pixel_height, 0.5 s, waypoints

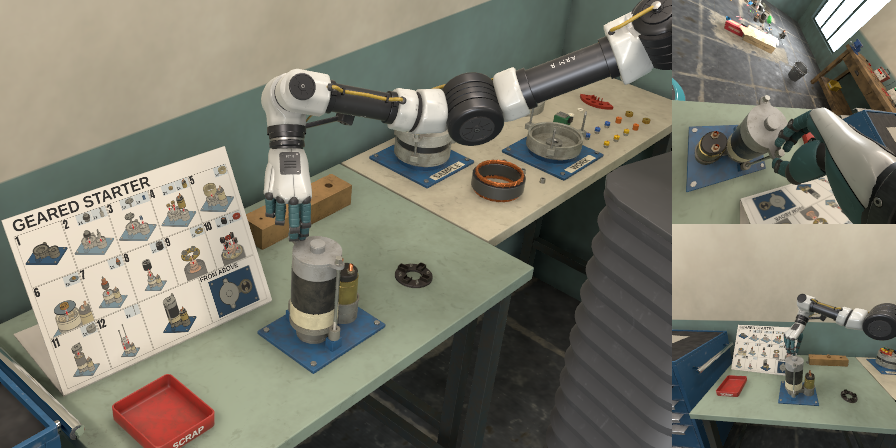R -23 900 1329, -1 100 0, 12 0 -99, 15, tips 15 32 124, 24 62 125, 7 62 125, -10 40 66, -21 39 59. Base. Camera 1107, 3 56 83, 100 -5 0

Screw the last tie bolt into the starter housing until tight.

R295227207500504499486t500508500i500493500m500492500r500500500l501500500 B500500500
